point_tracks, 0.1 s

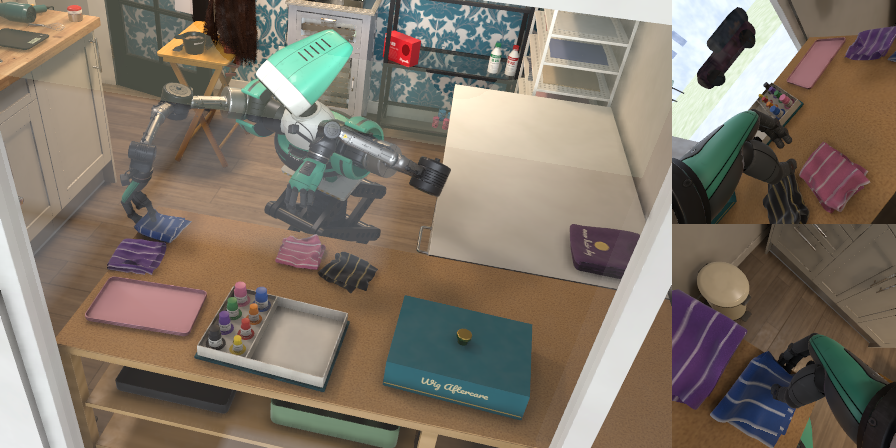R -559 -14 1929, 38 80 46, -90 20 40, 23, tips 15 26 125, 24 64 126, 6 63 126, -10 41 66, -21 39 60. L -100 -47 1755, -7 80 60, 54 -48 69, 24, tips 15 -27 124, 24 -66 125, 6 -66 125, -10 -40 66, -22 -39 59. Base. Camera 1993, 7 -80 -59
0: (124.2, 184.5, 1.873)
1: (151.4, 216.6, 1.920)
2: (140.1, 219.6, 1.937)
3: (0.015, 0.026, 0.125)
4: (0.024, 0.064, 0.126)
5: (0.006, 0.063, 0.126)
6: (-0.010, 0.041, 0.066)
7: (-0.021, 0.039, 0.060)
10: (299.5, 167.5, 1.683)
11: (302.6, 201.6, 1.770)
12: (293.2, 209.1, 1.740)
13: (0.015, -0.027, 0.124)
14: (0.024, -0.066, 0.125)
15: (0.006, -0.066, 0.125)
16: (-0.010, -0.040, 0.066)
17: (-0.022, -0.039, 0.059)
base: (0.000, 0.000, 0.000)

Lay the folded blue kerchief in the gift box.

0: (125.4, 184.7, 1.873)
1: (150.6, 217.7, 1.924)
2: (139.8, 219.8, 1.938)
3: (0.015, 0.030, 0.123)
4: (0.023, 0.061, 0.125)
5: (0.007, 0.060, 0.124)
10: (299.4, 167.5, 1.683)
11: (302.7, 201.5, 1.770)
12: (293.1, 209.1, 1.739)
14: (0.024, -0.066, 0.126)
15: (0.006, -0.067, 0.125)
16: (-0.010, -0.040, 0.067)
17: (-0.021, -0.039, 0.059)
